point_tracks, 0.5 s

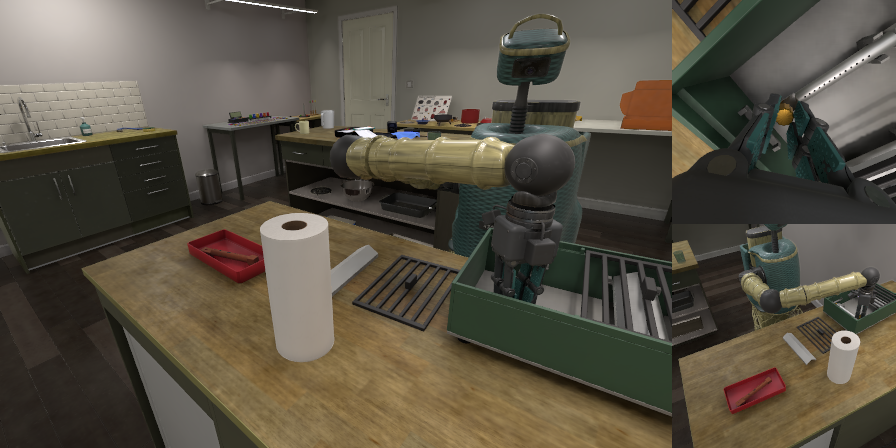R 302 128 583, 5 92 39, 100 -7 4, 21. Camera 453, -4 -92 -39
0: (524.3, 234.3, 0.536)
1: (500.7, 299.2, 0.582)
2: (524.1, 297.4, 0.584)

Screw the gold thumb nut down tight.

0: (524.1, 234.3, 0.537)
1: (505.8, 296.6, 0.589)
2: (518.8, 300.2, 0.578)
